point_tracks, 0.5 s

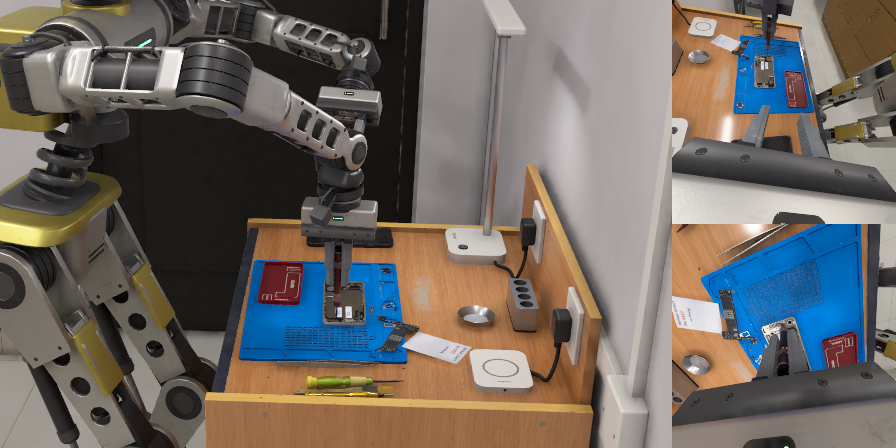R 3 81 1730, -3 92 38, -99 -7 9, 11. L 5 -132 1990, -20 85 -49, -97 -11 21, 40. Base. Camera 825, 3 -92 -38
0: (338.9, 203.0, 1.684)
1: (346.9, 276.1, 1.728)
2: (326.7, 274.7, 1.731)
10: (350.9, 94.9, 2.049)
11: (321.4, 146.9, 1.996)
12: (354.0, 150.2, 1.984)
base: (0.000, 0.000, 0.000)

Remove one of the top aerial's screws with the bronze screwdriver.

0: (338.9, 205.3, 1.687)
1: (343.2, 278.0, 1.731)
2: (330.3, 277.0, 1.733)
10: (351.0, 94.9, 2.049)
11: (321.4, 146.8, 1.996)
12: (354.0, 150.2, 1.984)
